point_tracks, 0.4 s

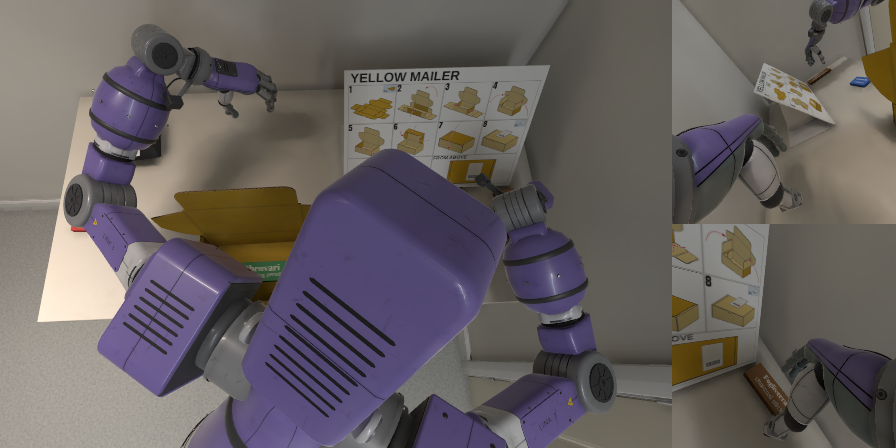R 390 -35 875, 0 30 96, 84 -52 16, 72, tips 15 3 125, 21 90 126, 4 90 125, -12 91 122. L -179 -244 843, 7 29 95, -97 23 0, 60, tips 15 -10 124, 21 -84 125, 4 -84 125, -12 -85 122. Base. Camera 1721, 1 -32 -95
0: (537.8, 186.5, 0.761)
1: (495.5, 218.2, 0.868)
2: (527.3, 196.7, 0.882)
3: (0.015, 0.003, 0.125)
4: (0.021, 0.090, 0.126)
5: (0.004, 0.090, 0.125)
6: (-0.012, 0.091, 0.122)
10: (232.9, 71.1, 0.729)
11: (232.5, 112.5, 0.843)
12: (268.8, 103.8, 0.843)
13: (0.015, -0.010, 0.124)
14: (0.021, -0.084, 0.125)
15: (0.004, -0.084, 0.125)
16: (-0.012, -0.085, 0.122)
base: (0.000, 0.000, 0.000)

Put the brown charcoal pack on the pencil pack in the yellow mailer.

0: (547.2, 171.3, 0.785)
1: (501.6, 200.2, 0.894)
2: (538.5, 189.0, 0.903)
10: (232.9, 71.2, 0.729)
11: (232.4, 112.6, 0.844)
12: (268.9, 103.9, 0.844)
13: (0.015, -0.009, 0.124)
